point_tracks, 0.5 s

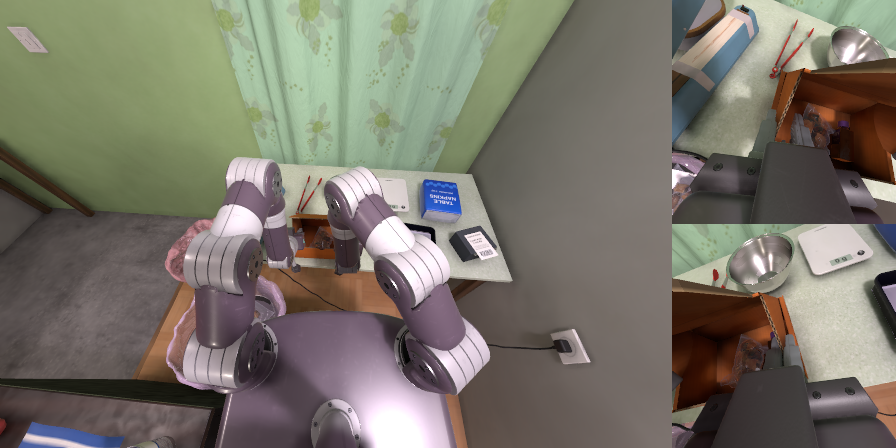R 50 43 851, 7 -29 95, 98 18 -2, 6. L -153 33 860, 3 -28 96, 100 -6 -5, 24. Base. Head 0 55. Camera 1572, 0 -57 -82
0: (347.5, 246.7, 0.736)
1: (344.7, 233.7, 0.851)
2: (351.6, 234.9, 0.851)
10: (287.9, 243.0, 0.745)
11: (300.9, 231.3, 0.859)
12: (289.6, 232.0, 0.861)
base: (0.000, 0.000, 0.000)
head: (0.000, 0.959)

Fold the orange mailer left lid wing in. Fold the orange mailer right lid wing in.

0: (347.5, 246.9, 0.736)
1: (344.7, 233.8, 0.851)
2: (351.6, 235.1, 0.851)
10: (272.6, 241.4, 0.664)
11: (289.0, 236.3, 0.783)
12: (277.0, 232.9, 0.783)
head: (0.002, 0.956)
